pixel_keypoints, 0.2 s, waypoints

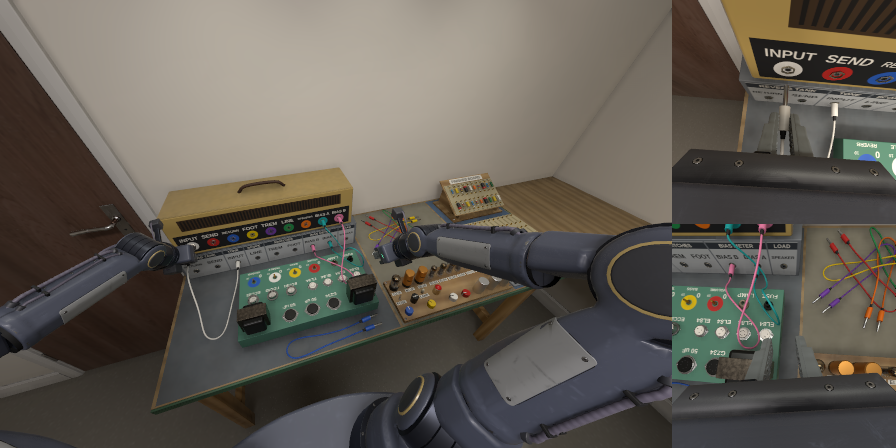R 142 90 689, -26 25 93, 91 -27 32, 28. L -472 117 714, -16 25 95, 96 -20 22, 12. Base. Head -16 41. Camera 725, 0 -75 -66

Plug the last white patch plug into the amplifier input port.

R566534501 L333541518356546513349549517 B500500500 E501500
